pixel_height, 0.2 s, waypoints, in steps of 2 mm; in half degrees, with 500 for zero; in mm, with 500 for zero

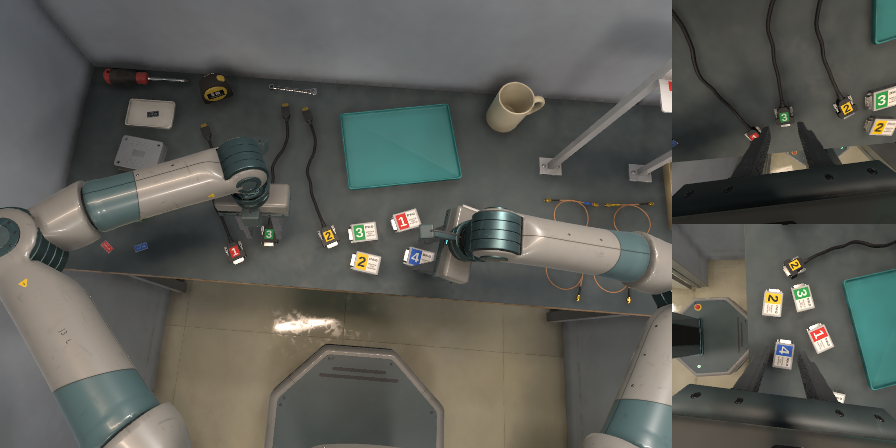R 178 926 175, -25 97 6, 27 0 96, 52. L -149 927 224, -1 98 -18, 100 0 -3, 50. Camera 1771, 0 97 25, 100 0 0

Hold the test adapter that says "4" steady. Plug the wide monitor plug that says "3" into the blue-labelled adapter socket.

R420255411501500500500 L265233411500500499500
